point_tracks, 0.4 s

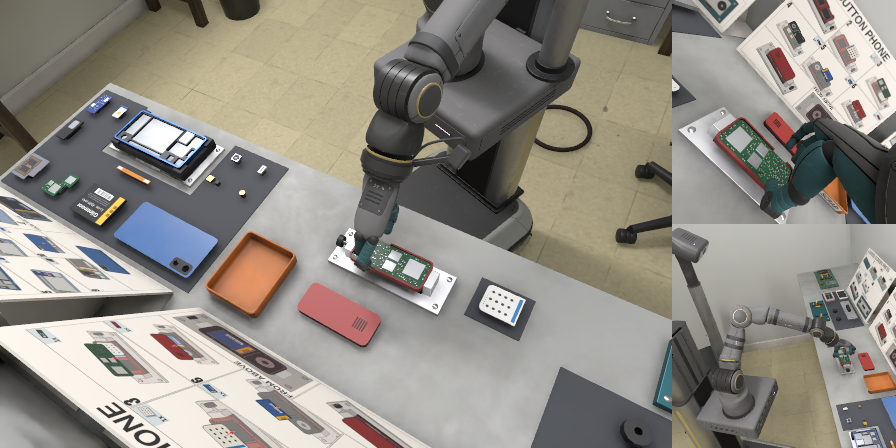R 57 33 664, 9 55 83, -52 74 -43, 29, tips 13 10 94, 13 68 94, 5 37 62. Base. Camera 626, -9 -55 -83
0: (374.0, 195.6, 0.564)
1: (384.8, 233.8, 0.675)
2: (367.6, 261.2, 0.654)
3: (0.013, 0.010, 0.094)
4: (0.013, 0.068, 0.094)
5: (0.005, 0.037, 0.062)
base: (0.000, 0.000, 0.000)

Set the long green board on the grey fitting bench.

0: (374.0, 198.2, 0.568)
1: (384.9, 235.6, 0.678)
2: (367.6, 263.2, 0.657)
3: (0.013, 0.010, 0.093)
4: (0.013, 0.068, 0.092)
5: (0.005, 0.036, 0.063)
